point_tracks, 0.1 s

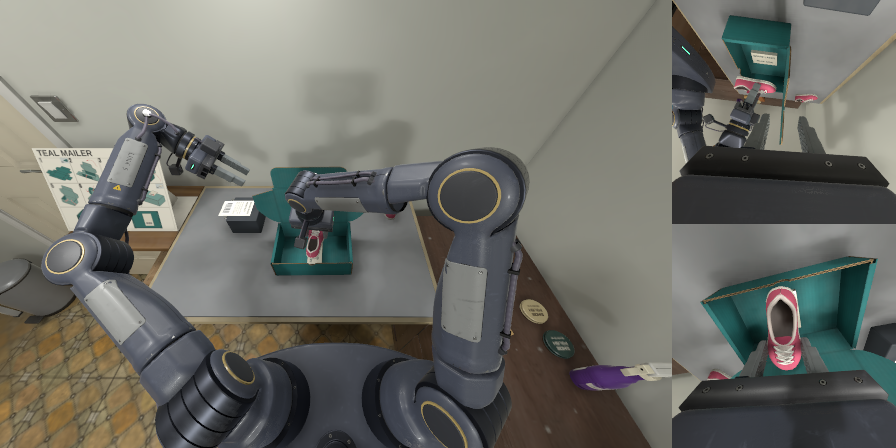R -60 28 677, 2 43 90, -99 -10 6, 47. L -262 -135 625, 76 42 49, -2 -75 66, 40. Base. Head 0 50. Camera 1586, 0 -64 -77
0: (310.3, 213.7, 0.568)
1: (325.9, 233.3, 0.674)
2: (304.1, 231.1, 0.679)
10: (194.9, 149.9, 0.566)
11: (243.8, 168.4, 0.645)
12: (238.1, 181.5, 0.605)
base: (0.000, 0.000, 0.000)
head: (0.000, 0.879)

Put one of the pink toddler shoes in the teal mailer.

0: (292.5, 213.7, 0.587)
1: (307.1, 232.8, 0.694)
2: (290.9, 232.4, 0.694)
10: (195.0, 149.9, 0.566)
11: (243.8, 168.4, 0.645)
12: (238.1, 181.5, 0.605)
